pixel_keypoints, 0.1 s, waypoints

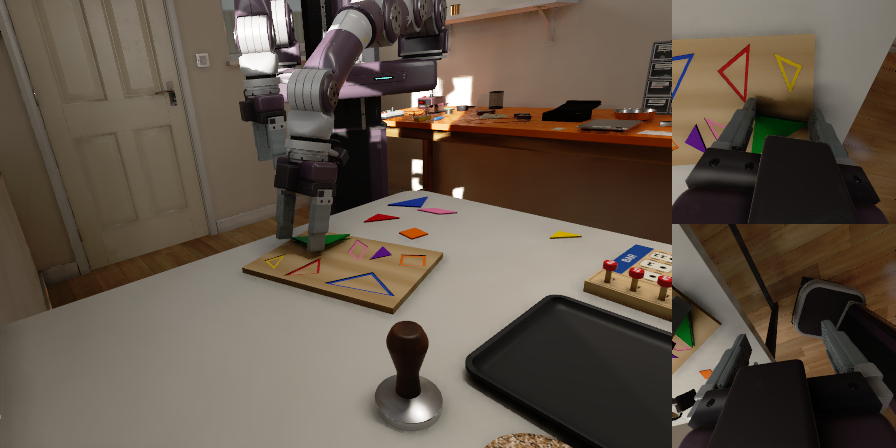R -127 -132 824, 8 93 35, -44 -29 85, 94. L -58 21 660, -11 98 19, -69 -21 69, 70. Camera 277, -8 -93 -35

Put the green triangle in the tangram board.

R428308500445407500428395499 L470409501447511499480530504
